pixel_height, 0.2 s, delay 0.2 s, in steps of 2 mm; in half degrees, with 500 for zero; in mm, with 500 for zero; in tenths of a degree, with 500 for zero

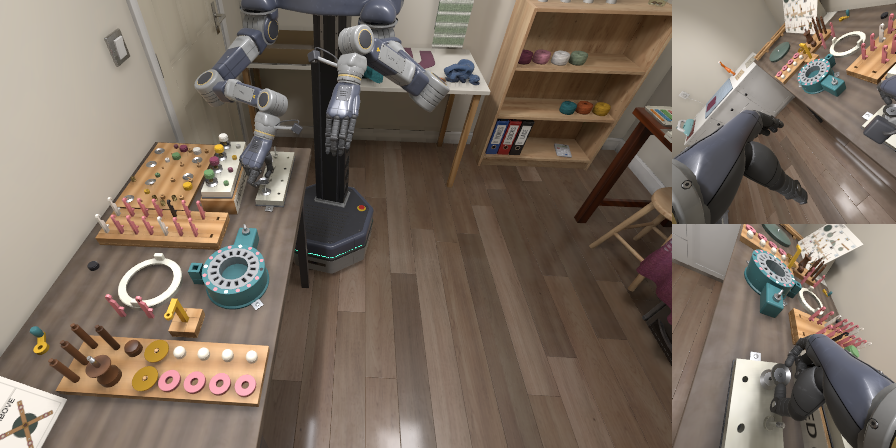R -220 714 862, 0 100 0, -49 0 -87, 17, tips 17 24 107, 18 67 107, 6 45 64, -10 42 57, -22 41 52. L 7 532 830, 0 100 0, 27 0 96, 96, tips 15 12 123, 21 -106 124, 4 -106 125, -13 -107 122, -28 -104 102. Base. Camera 1629, 1 72 69, 100 -1 0

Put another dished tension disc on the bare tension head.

R262184451500500500485t500503499i501496498m500500500r500500500l501499501 L336137548 B500500500
